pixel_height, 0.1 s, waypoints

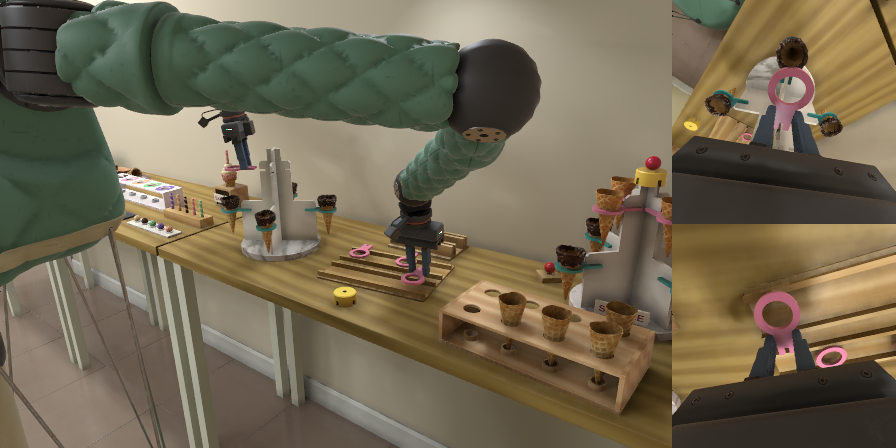R 171 507 1093, 7 99 12, -84 0 54, 24. L -266 310 1405, 14 99 -2, 14 0 99, 24. Base. Camera 555, -1 33 94, 100 4 0

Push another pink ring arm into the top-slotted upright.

R410251083501531506477 L244163245500499500476 B500500500
